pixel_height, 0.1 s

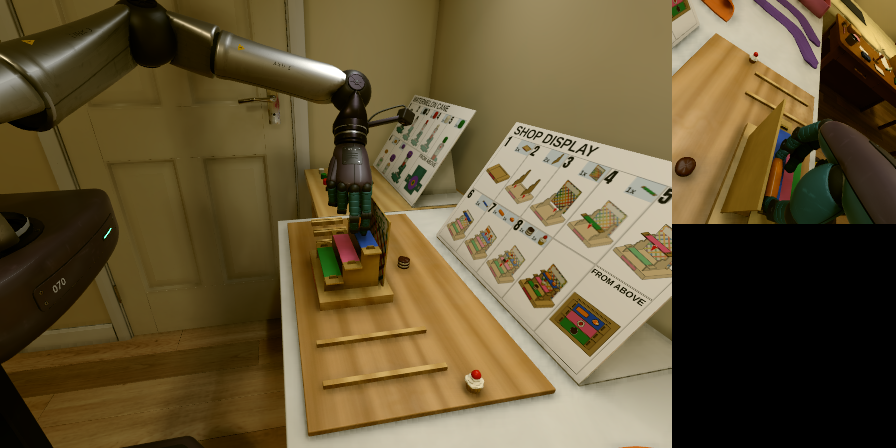R 39 271 561, 0 100 6, -2 6 -100, 37, tips 15 22 125, 24 77 125, 6 71 125, -10 41 63, -21 39 57. Base. Camera 392, 0 45 90, 100 0 0

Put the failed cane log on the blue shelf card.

R357219120500500500501t500499500i500501500m500501500r500500500l500500500 B500500500
